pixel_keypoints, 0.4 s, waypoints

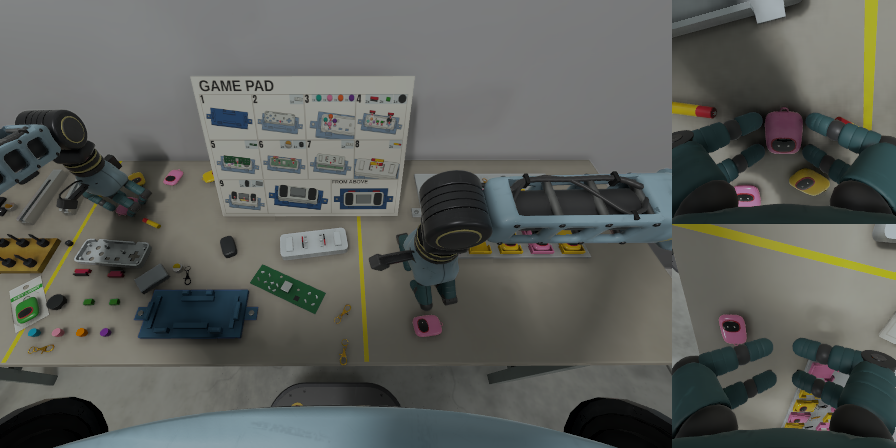R 148 91 505, 9 47 88, -20 -85 48, 16, tips 18 -17 108, 19 15 108, -19 16 108, -19 -15 108. L -484 -38 678, 1 56 83, -96 -23 17, 38, tips 19 27 111, 19 -27 111, -19 -27 112, -19 27 111. Base. Head 0 56. Camera 1318, 0 -56 -83

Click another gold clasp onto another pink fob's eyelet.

R512582479526622488508597486t500500501i500501501m500501501r500499501 L259422503284471504306480502t500501501i500499500m500500500r500502501 B500500500 E500500
